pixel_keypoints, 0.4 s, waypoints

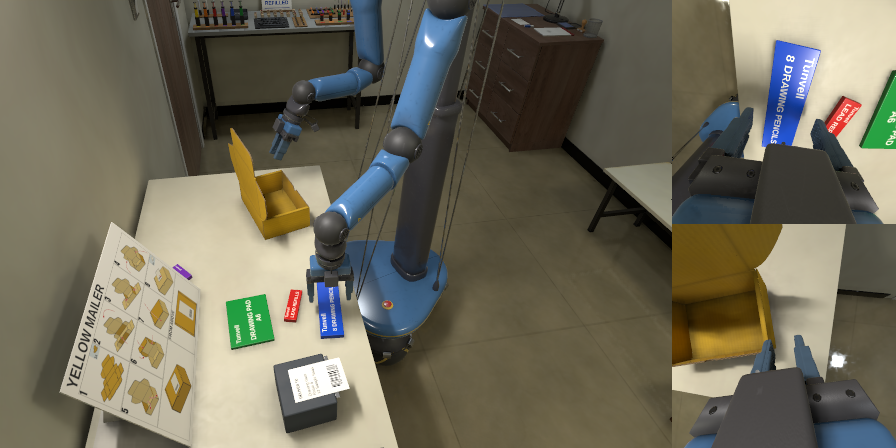R -201 -239 1511, -44 80 39, -46 -58 67, 30. L -16 180 1138, -2 76 65, -100 5 -8, 84. Base. Camera 929, 2 -76 -65

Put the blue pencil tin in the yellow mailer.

R454346500 L493569525473617524512614523 B500500500
